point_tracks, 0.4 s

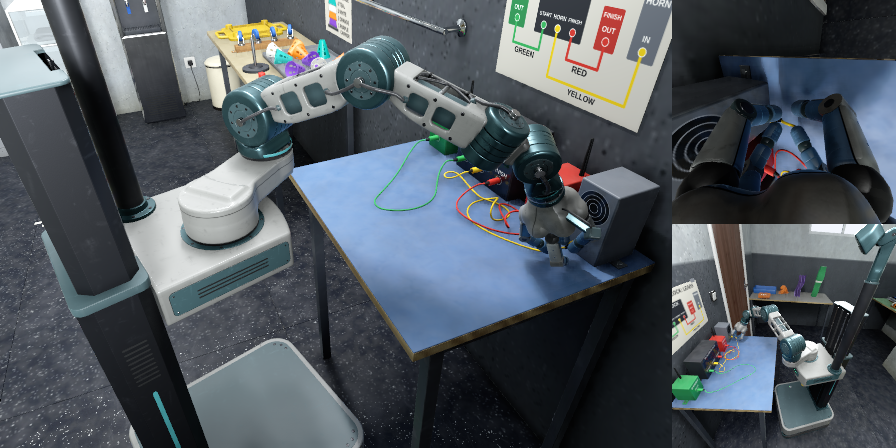R 435 43 896, 49 58 65, -82 6 57, 25, tips 0 -17 157, 26 0 158, 0 27 158, -17 0 157. Base. Camera 614, -4 -81 -58
0: (549.7, 207.6, 0.818)
1: (574.8, 244.9, 0.883)
2: (549.1, 245.6, 0.908)
3: (0.000, -0.017, 0.157)
4: (0.026, 0.000, 0.158)
5: (0.000, 0.027, 0.158)
6: (-0.017, 0.000, 0.157)
base: (0.000, 0.000, 0.000)

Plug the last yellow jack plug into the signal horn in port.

0: (555.8, 205.4, 0.822)
1: (580.6, 242.5, 0.887)
2: (554.8, 243.4, 0.913)
3: (0.000, -0.018, 0.158)
6: (-0.019, 0.000, 0.158)
base: (0.000, 0.000, -0.001)
